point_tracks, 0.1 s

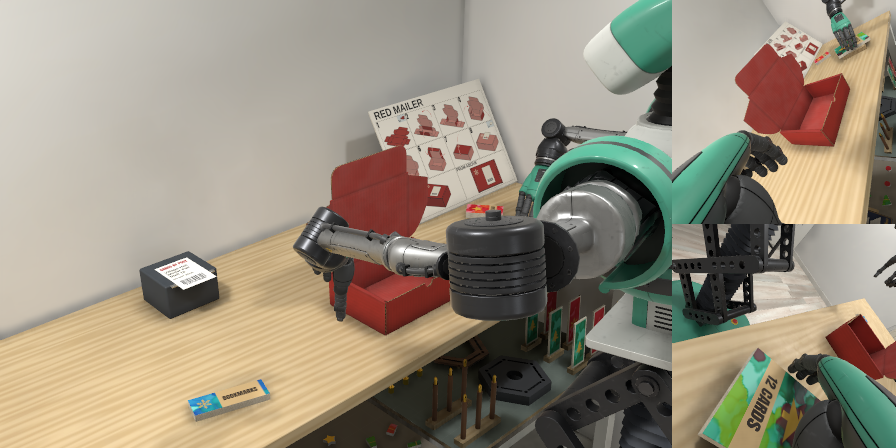R 469 6 1821, -8 89 45, -41 39 -83, 96, tips 15 -21 118, 21 114 119, 4 115 120, -13 115 117, -27 109 99. L 10 112 1250, 4 81 59, -6 59 -80, 70, tips 15 -5 125, 21 -89 125, 4 -89 125, -12 -90 122, -28 -91 108. Base. Camera 1644, -3 -91 -42
0: (547.7, 178.5, 1.767)
1: (542.1, 216.2, 1.869)
2: (532.4, 235.8, 1.773)
3: (0.015, -0.021, 0.118)
4: (0.021, 0.114, 0.119)
5: (0.004, 0.115, 0.120)
6: (-0.013, 0.115, 0.117)
7: (-0.027, 0.109, 0.099)
10: (338.3, 233.2, 1.180)
11: (339.7, 312.5, 1.214)
12: (343.0, 275.1, 1.286)
13: (0.015, -0.005, 0.125)
14: (0.021, -0.089, 0.125)
15: (0.004, -0.089, 0.125)
16: (-0.012, -0.090, 0.122)
17: (-0.028, -0.091, 0.108)
base: (0.000, 0.000, 0.000)

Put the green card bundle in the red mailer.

0: (547.3, 179.5, 1.767)
1: (541.7, 217.1, 1.870)
2: (532.0, 236.8, 1.774)
3: (0.015, -0.020, 0.119)
4: (0.021, 0.111, 0.120)
5: (0.004, 0.114, 0.121)
7: (-0.028, 0.112, 0.097)
10: (338.2, 233.2, 1.179)
11: (339.7, 312.6, 1.214)
12: (342.9, 275.2, 1.286)
15: (0.004, -0.090, 0.125)
